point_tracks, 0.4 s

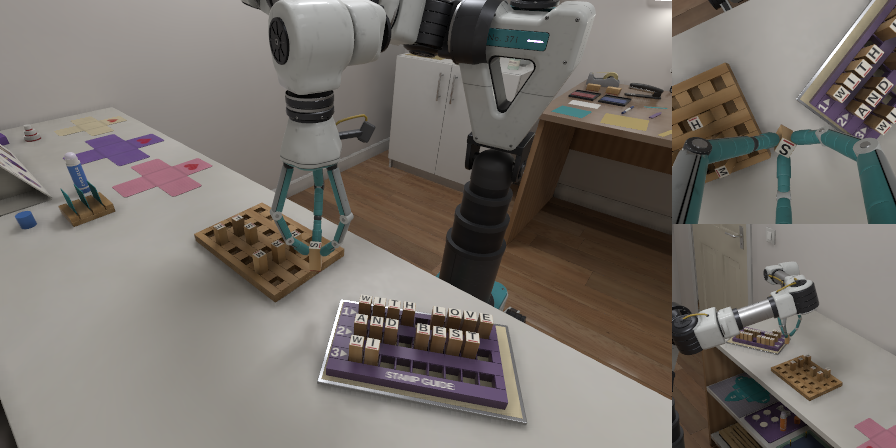R -32 33 593, 0 83 56, -10 55 -83, 16, tips 0 -12 199, 14 8 200, -13 7 200. Base. Camera 477, 0 -83 -56
0: (311.7, 174.1, 0.526)
1: (316.0, 237.2, 0.607)
2: (312.6, 251.2, 0.578)
3: (0.000, -0.012, 0.199)
4: (0.014, 0.008, 0.200)
5: (-0.013, 0.007, 0.200)
base: (0.000, 0.000, 0.000)

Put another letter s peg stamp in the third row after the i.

0: (334.0, 189.3, 0.490)
1: (338.8, 258.5, 0.563)
2: (329.5, 265.5, 0.550)
3: (0.000, -0.010, 0.198)
4: (0.006, 0.006, 0.197)
5: (-0.005, 0.005, 0.197)
